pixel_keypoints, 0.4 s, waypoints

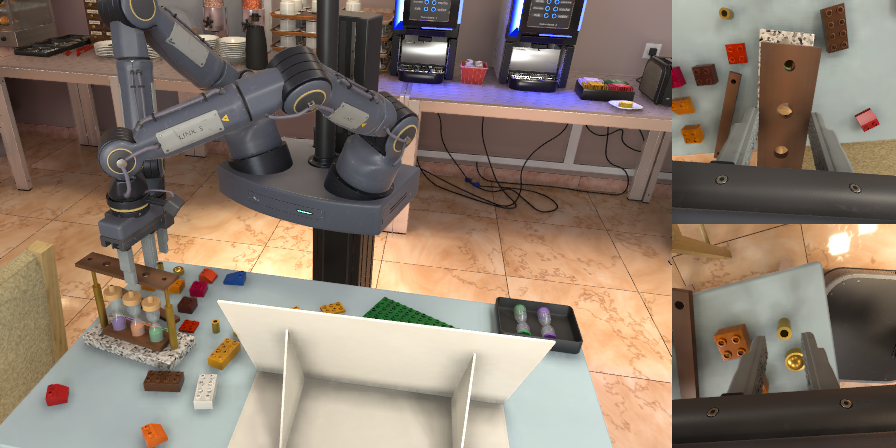R -414 65 1278, -3 88 48, 33 -45 83, 30. L -351 82 985, -3 88 48, -35 44 -83, 44. Base. Camera 742, 3 -88 -48

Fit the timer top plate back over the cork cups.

R316472500316548500329532500 L296489507297588511315565503 B500500500
